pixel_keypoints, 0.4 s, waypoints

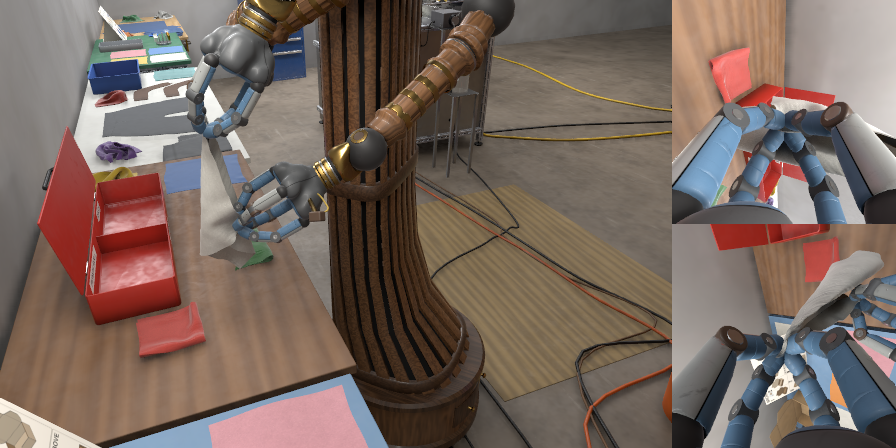R -227 -167 863, -51 83 24, 75 56 -35, 3, tips 0 -12 175, 12 0 174, 1 10 174, -10 -1 173. L -184 3 975, -85 52 7, -13 -9 -99, 4, tips 0 12 175, 12 1 174, -1 -11 174, -11 -1 174. Base. Camera 1599, -3 -86 -51

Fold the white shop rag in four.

R408277489371366484379374492t500506496i488500493m499490494r509501495 L460444517407490515409489509t500493496i489499493m501512493r512501493
